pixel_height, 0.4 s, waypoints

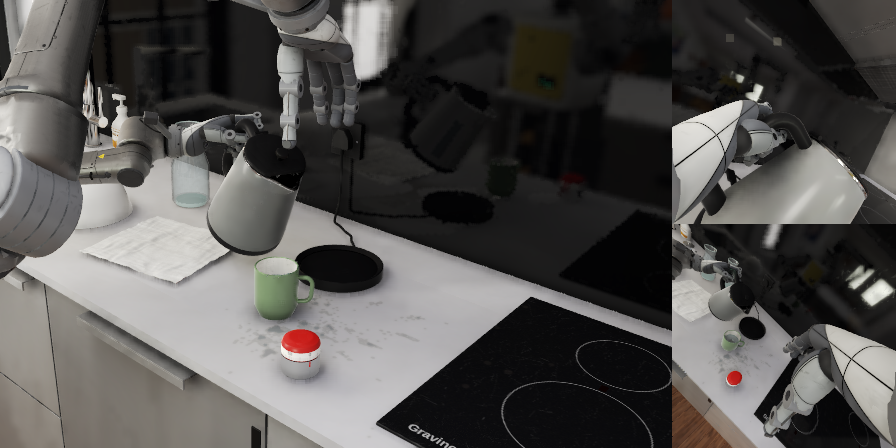R -23 228 853, 0 100 0, 42 0 91, 104, tips 9 -10 133, 25 112 135, 7 113 135, -11 113 131. L -136 412 1329, 83 30 -48, -56 41 -72, 0, tips 24 -80 122, 25 -80 98, 6 -47 73, -13 -43 65. Camera 661, 2 39 92, 100 -5 0

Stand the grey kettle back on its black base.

R307124433500500500500 L273144256483495481500t504485488i500503499m500500498r500498497
